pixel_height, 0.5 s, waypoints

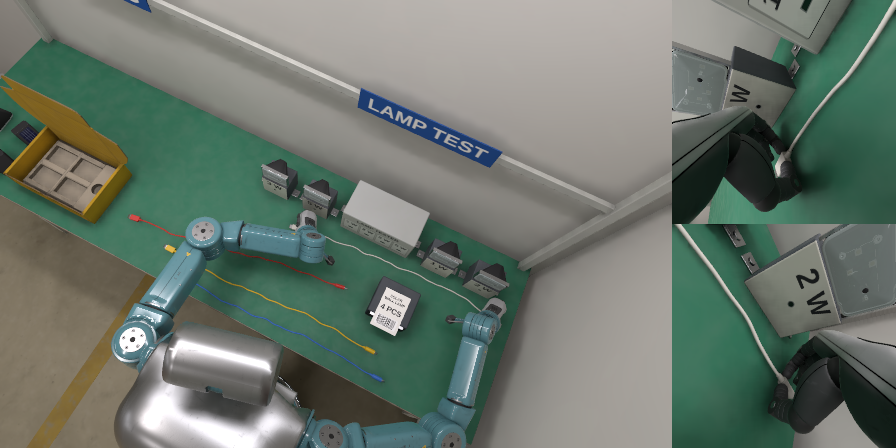R 551 1291 193, 33 91 -23, 60 -1 80, 1, tips 17 35 106, 18 59 107, 6 44 74. L -38 1291 472, -42 90 10, -22 0 -98, 5, tips 18 -33 106, 18 -61 107, 6 -44 72. Base. Camera 1289, 6 93 35, 100 -6 0

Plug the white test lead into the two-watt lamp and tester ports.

R491320000499500500499t501505497i501492497m500500495 L297228000500500500495t501493497i502509497m500500495 B500500500
